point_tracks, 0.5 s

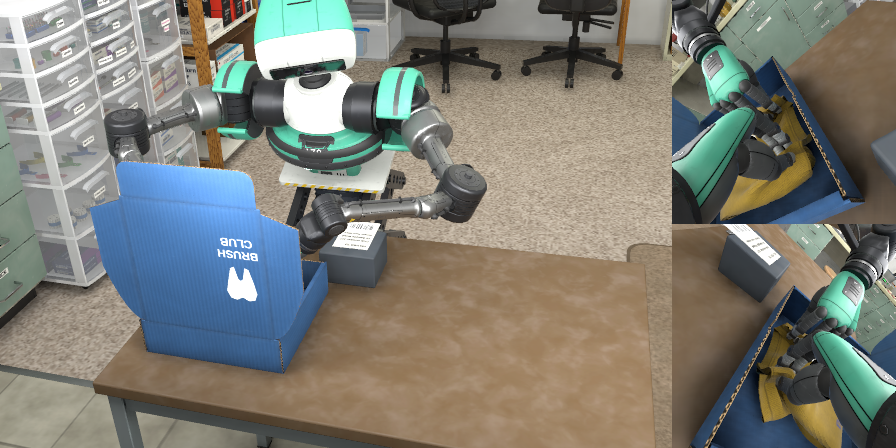R -207 117 1621, 12 87 47, 95 3 -30, 0, tips 13 43 123, 23 58 126, 2 58 126, -13 50 122, -27 52 110. L -110 129 1593, -1 86 50, 96 15 -24, 0, tips 17 -41 124, 22 -57 127, 4 -56 126, -13 -48 122, -27 -50 109. Base. Camera 926, -5 -87 -49
0: (223.2, 229.2, 1.564)
1: (229.6, 279.6, 1.624)
2: (238.5, 280.2, 1.618)
3: (0.013, 0.043, 0.123)
4: (0.023, 0.058, 0.126)
5: (0.002, 0.058, 0.126)
6: (-0.013, 0.050, 0.122)
7: (-0.027, 0.052, 0.110)
10: (279.1, 235.9, 1.532)
11: (285.4, 287.6, 1.590)
12: (276.0, 285.9, 1.595)
13: (0.017, -0.041, 0.124)
14: (0.022, -0.057, 0.127)
15: (0.004, -0.056, 0.126)
16: (-0.013, -0.048, 0.122)
17: (-0.027, -0.050, 0.109)
base: (0.000, 0.000, 0.000)

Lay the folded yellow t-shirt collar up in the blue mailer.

0: (224.0, 228.9, 1.568)
1: (230.1, 279.1, 1.628)
2: (239.0, 279.7, 1.622)
3: (0.020, 0.077, 0.103)
4: (0.020, 0.034, 0.116)
5: (0.004, 0.043, 0.119)
6: (-0.013, 0.049, 0.121)
10: (279.3, 235.8, 1.536)
11: (286.3, 287.3, 1.594)
12: (277.0, 285.7, 1.599)
13: (0.017, -0.058, 0.117)
14: (0.020, -0.043, 0.122)
15: (0.005, -0.048, 0.122)
17: (-0.028, -0.051, 0.109)
